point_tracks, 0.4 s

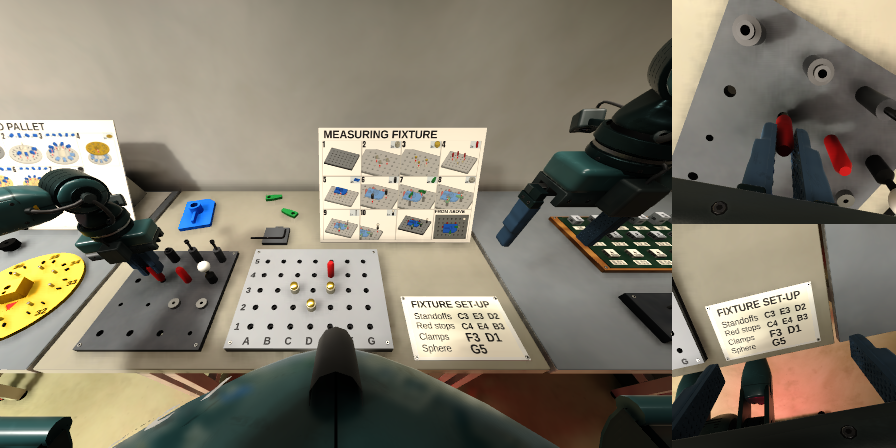R 306 18 324, 0 72 70, 100 0 0, 110. L -411 98 499, 0 72 69, 97 -18 19, 15. Base. Head 0 44. Camera 480, 0 -72 -69
0: (620.3, 159.2, 0.240)
1: (501.8, 235.3, 0.324)
2: (591.9, 235.1, 0.324)
10: (113.4, 229.3, 0.415)
11: (159.1, 265.4, 0.502)
12: (141.8, 268.8, 0.495)
base: (0.000, 0.000, 0.000)
head: (0.000, 0.767)

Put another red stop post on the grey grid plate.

0: (620.4, 159.0, 0.240)
1: (501.8, 235.2, 0.324)
2: (592.0, 235.0, 0.323)
10: (116.0, 201.6, 0.371)
11: (161.7, 247.2, 0.456)
12: (150.7, 249.2, 0.453)
